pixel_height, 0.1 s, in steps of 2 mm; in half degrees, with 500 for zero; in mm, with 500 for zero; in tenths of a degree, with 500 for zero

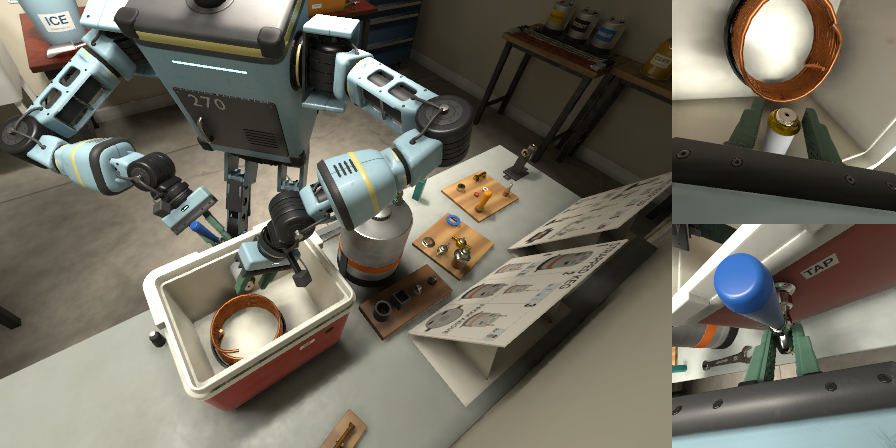R -231 626 469, 66 66 -37, -73 44 -52, 20. L -141 618 350, -43 89 -15, -76 -44 -48, 44. Base. Camera 1542, 4 76 65, 100 -6 0

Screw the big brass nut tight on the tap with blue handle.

R222240457482502529480 L250285462519499471504 B500500500
